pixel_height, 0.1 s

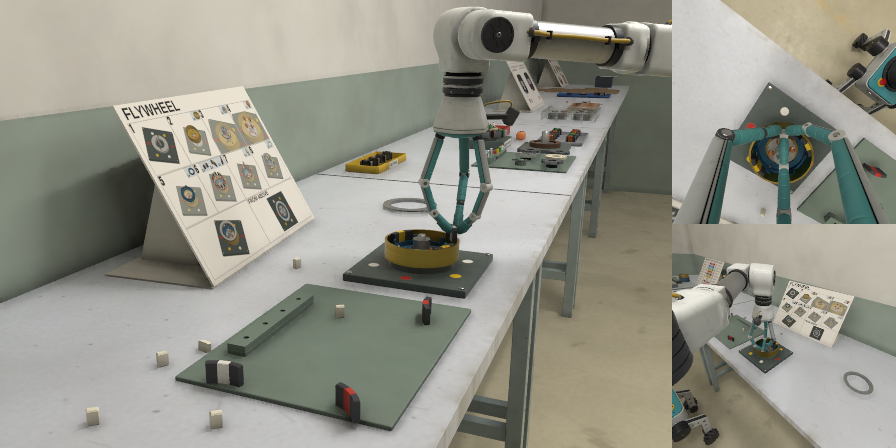R 189 290 1051, 0 100 0, -33 0 -94, 7, tips 0 -10 199, 7 4 199, -10 6 199. Base. Camera 356, 0 26 96, 100 0 0

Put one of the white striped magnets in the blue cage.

R455228061500500500493t500502500i497501500m507496497 B500500500
